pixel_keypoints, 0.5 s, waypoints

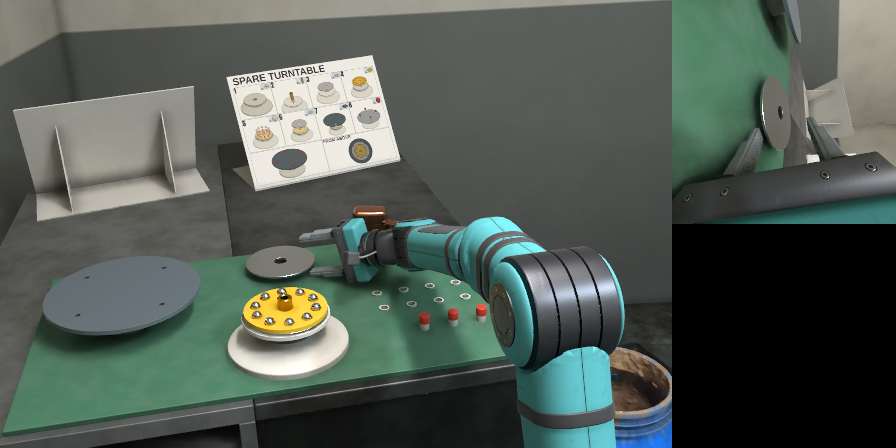R -46 59 1467, -86 10 50, -28 -92 -29, 62. Camera 701, -5 -91 -41

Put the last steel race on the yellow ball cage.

R525534503
